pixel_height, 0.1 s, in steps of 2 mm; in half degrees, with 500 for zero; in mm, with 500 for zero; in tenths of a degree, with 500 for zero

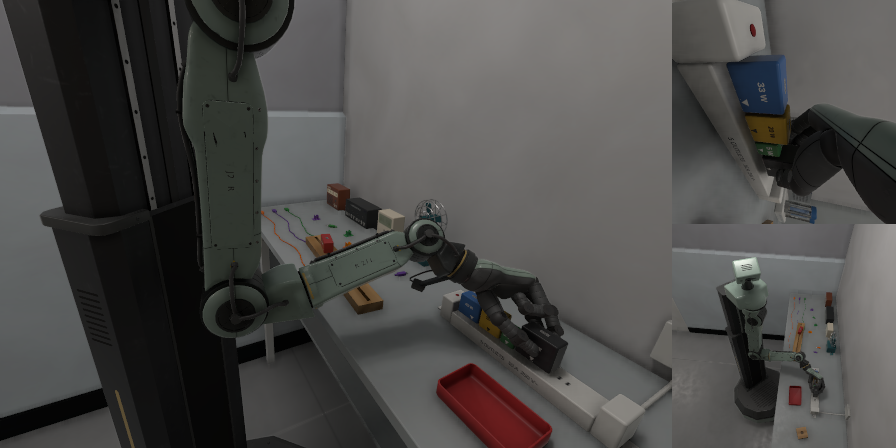R 359 380 441, 37 62 -69, 91 -9 41, 25, tips 11 35 147, 30 79 149, 8 81 150, -13 52 67. Base. Camera 1287, 1 36 93, 100 -3 0

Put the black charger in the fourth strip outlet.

R534342453501501502488t499500500i500500500r500499500 B500500500
